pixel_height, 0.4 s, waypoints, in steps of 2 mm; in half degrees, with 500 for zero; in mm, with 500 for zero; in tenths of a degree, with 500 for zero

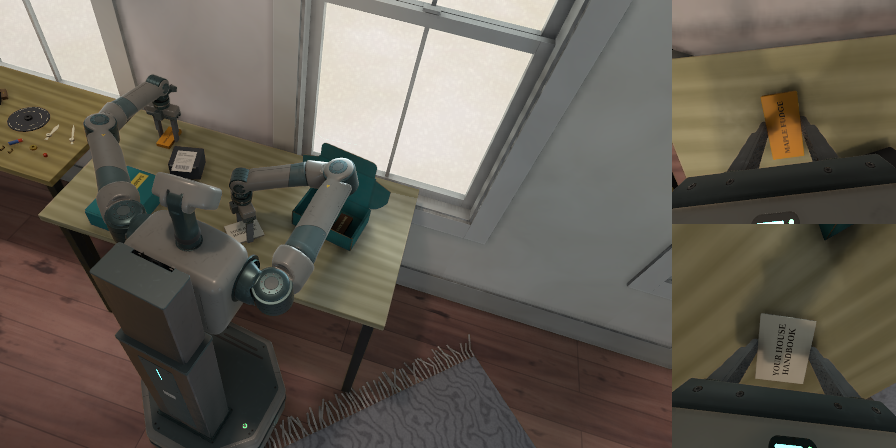R -196 1383 1065, 0 100 -1, 46 -1 -89, 94. L -580 1384 1543, 0 100 0, 97 0 -24, 59. Base. Camera 2178, 8 77 63, 99 -11 0

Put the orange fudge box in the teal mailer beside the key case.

R251223422500498500496 L169126432500500500496 B500499500
